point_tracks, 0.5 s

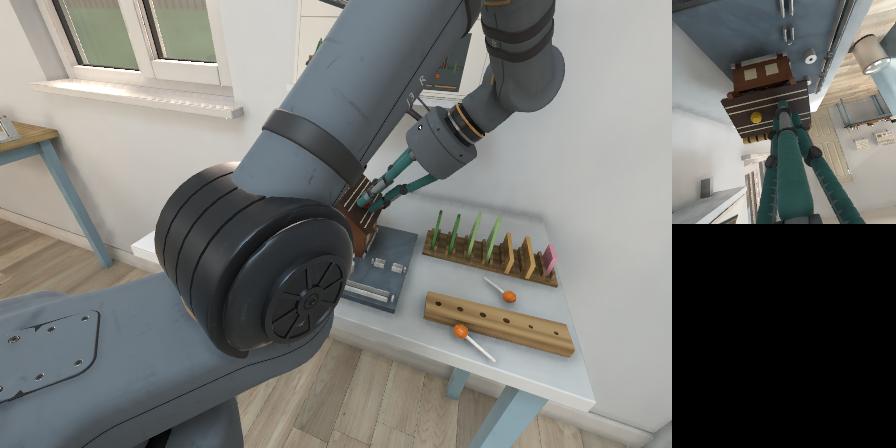R 64 -45 586, -61 49 63, 2 80 -60, 17. Base. Camera 1248, 1 -83 -56
0: (416.4, 161.1, 0.511)
1: (367.2, 192.3, 0.597)
2: (368.9, 206.7, 0.575)
base: (0.000, 0.000, 0.000)

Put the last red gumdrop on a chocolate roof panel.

0: (412.6, 164.3, 0.516)
1: (364.5, 195.4, 0.601)
2: (365.9, 208.4, 0.581)
